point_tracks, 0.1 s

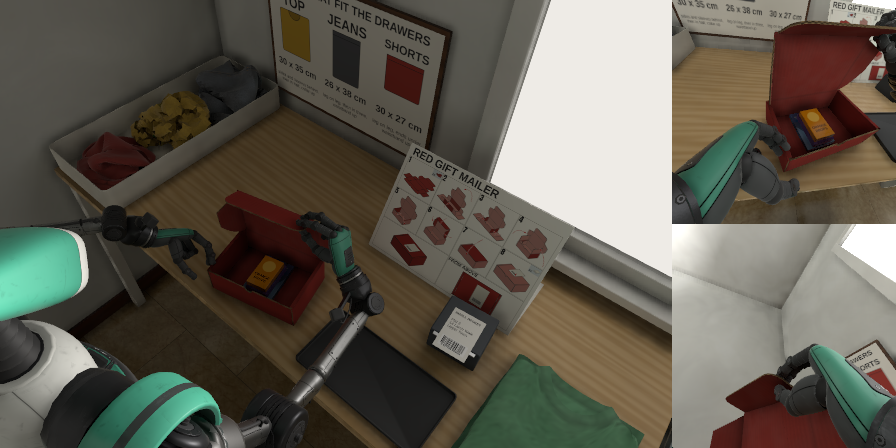R -72 8 1104, -83 -47 32, 27 -82 -50, 4, tips 17 43 122, 25 59 126, 8 64 127, -10 43 55, -22 42 51. L -323 103 1208, 47 83 29, -51 52 -68, 43, tips 15 -18 125, 24 -76 125, 6 -76 125, -10 -41 66, -22 -39 60. Base. Camera 1854, 1 -65 -76
0: (347.7, 253.1, 1.066)
1: (300.7, 230.8, 1.109)
2: (303.3, 222.0, 1.098)
3: (0.017, 0.043, 0.122)
4: (0.025, 0.059, 0.126)
5: (0.008, 0.064, 0.127)
6: (-0.010, 0.043, 0.055)
7: (-0.022, 0.042, 0.051)
10: (171.7, 224.3, 1.173)
11: (190.9, 273.7, 1.186)
12: (208.9, 258.5, 1.229)
13: (0.015, -0.018, 0.125)
14: (0.024, -0.076, 0.125)
15: (0.006, -0.076, 0.125)
16: (-0.010, -0.041, 0.066)
17: (-0.022, -0.039, 0.060)
base: (0.000, 0.000, 0.000)

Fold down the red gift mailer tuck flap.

0: (348.5, 250.7, 1.064)
1: (300.6, 230.7, 1.110)
2: (304.2, 217.9, 1.092)
3: (0.016, 0.034, 0.123)
4: (0.025, 0.065, 0.125)
5: (0.008, 0.069, 0.126)
6: (-0.010, 0.043, 0.058)
7: (-0.021, 0.041, 0.051)
10: (172.4, 225.9, 1.178)
11: (190.4, 275.7, 1.189)
12: (209.1, 260.3, 1.234)
14: (0.022, -0.080, 0.125)
17: (-0.021, -0.039, 0.060)
